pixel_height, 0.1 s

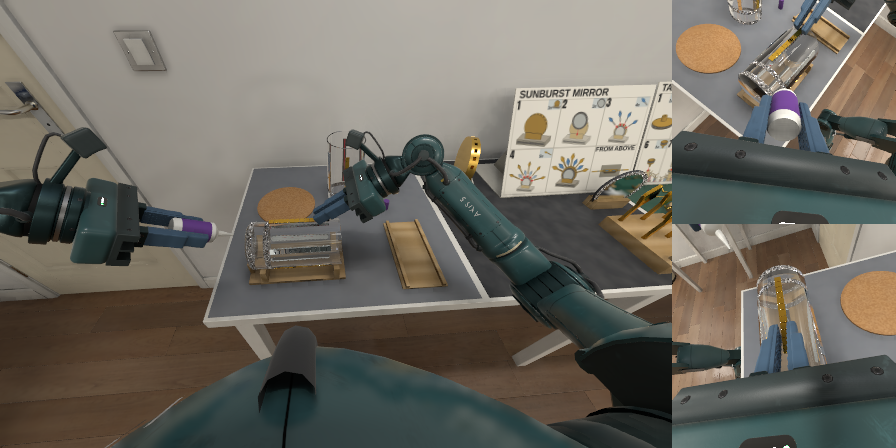R -30 316 340, -82 57 -7, -7 1 100, 9. L -213 263 245, 64 65 40, 53 0 -85, 31. Base. Head -8 45. Camera 464, 0 71 71, 100 0 0

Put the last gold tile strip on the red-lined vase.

R320218135500500499498 L194230201500500500495 B500500500 E500500
